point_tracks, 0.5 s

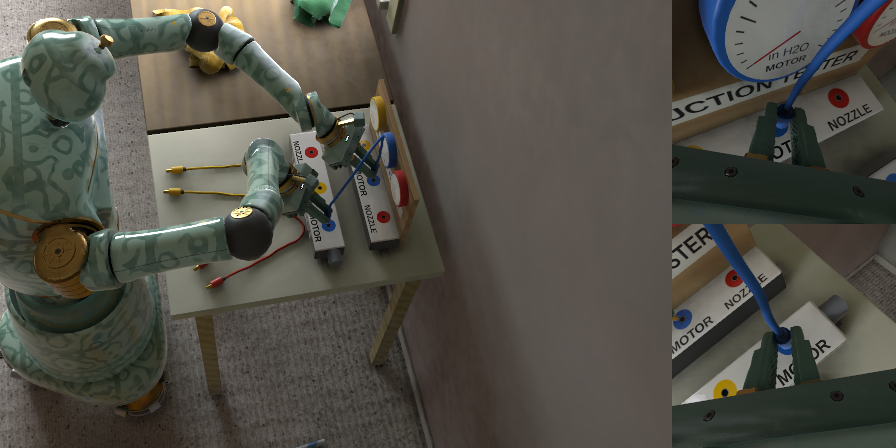R -25 -22 1778, 61 52 60, -28 84 -46, 15. L 82 -127 1845, 68 57 47, -38 81 -44, 15. Base. Camera 1652, 9 -47 -88
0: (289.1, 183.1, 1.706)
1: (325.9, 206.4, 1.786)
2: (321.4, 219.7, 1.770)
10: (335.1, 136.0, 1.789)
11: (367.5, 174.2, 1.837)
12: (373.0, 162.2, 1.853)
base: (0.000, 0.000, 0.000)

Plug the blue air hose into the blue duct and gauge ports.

0: (292.5, 187.0, 1.722)
1: (327.5, 213.2, 1.799)
2: (324.9, 220.6, 1.789)
10: (337.2, 139.3, 1.806)
11: (370.5, 174.8, 1.856)
12: (373.5, 168.1, 1.866)
